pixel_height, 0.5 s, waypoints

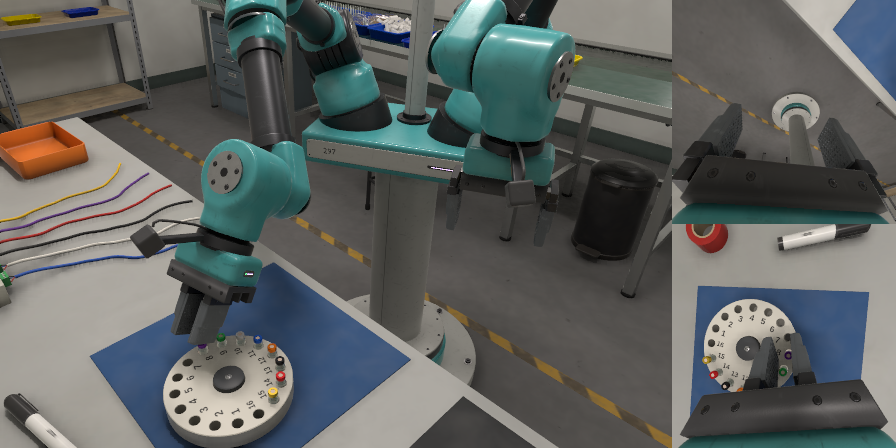R -168 434 457, -32 81 -49, -83 0 55, 19. L 199 337 543, 0 100 0, -93 0 36, 94. Camera 500, 0 53 85, 100 0 0

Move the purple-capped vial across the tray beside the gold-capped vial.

R194329062500500500500 L495221162
